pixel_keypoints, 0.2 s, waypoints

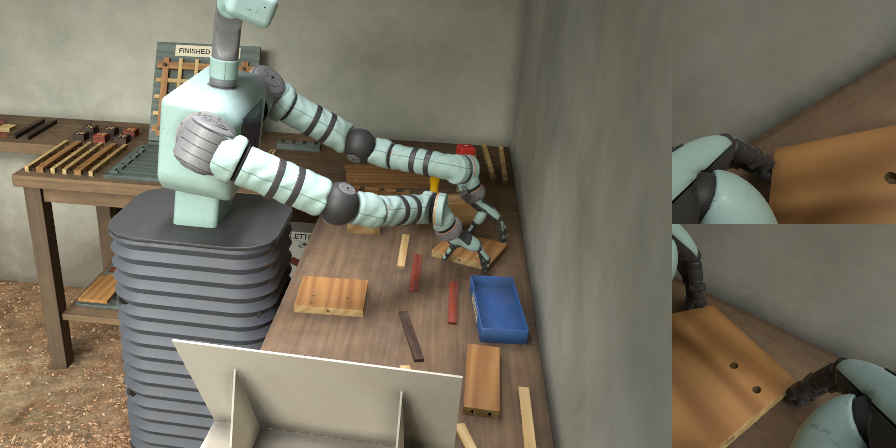R 322 93 1928, -2 68 73, 97 20 -16, 81, tips 13 -10 103, 14 88 104, 3 90 105. L 392 44 2038, -17 95 24, -98 -15 -14, 81, tips 13 11 103, 14 -93 102, 3 -90 105. Base. Camera 893, 2 -91 -41

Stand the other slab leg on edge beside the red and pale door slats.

R634502501606544500646556501t500500500i508502500m500500500 L656454498628515498664523497t500500500i506507503m500500500 B500500500
